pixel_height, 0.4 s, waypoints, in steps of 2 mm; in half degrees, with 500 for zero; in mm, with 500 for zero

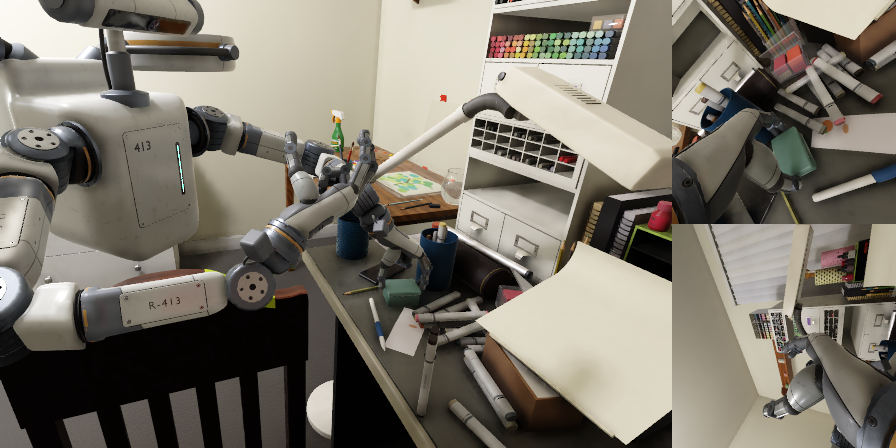R -8 105 536, -6 -76 64, 99 0 10, 84, tips 15 -3 125, 24 97 125, 7 96 125, -10 40 66, -21 39 59. L 161 455 737, -2 100 -2, -99 -2 -14, 75, tips 14 -2 124, 24 -91 125, 6 -92 125, -10 -43 56, -22 -42 51. Camera 1247, 1 39 92, 100 -3 0

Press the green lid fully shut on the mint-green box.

R327140571500500500501t500500500i500500500m500500500r500500500l500500500 L401271411500500496521t501515499i500485499m500486500r500502507l500502505
